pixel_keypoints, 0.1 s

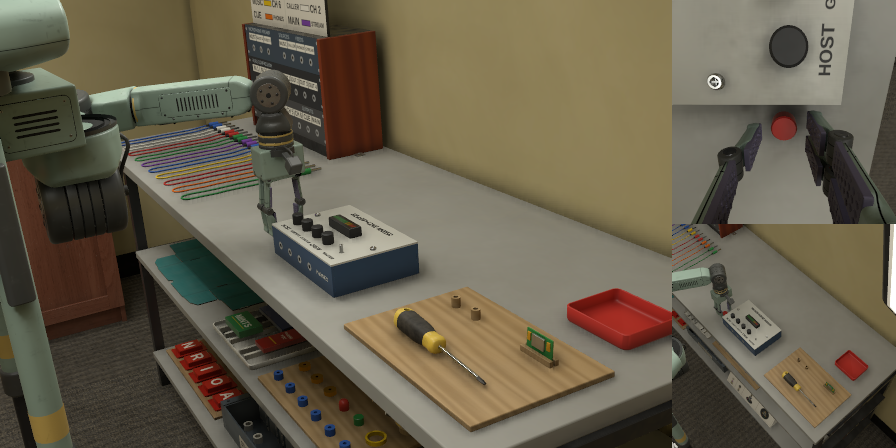R -96 -4 1598, 8 94 34, -89 22 -40, 44. Base. Camera 576, -8 -94 -34

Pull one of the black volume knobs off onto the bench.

R438364489
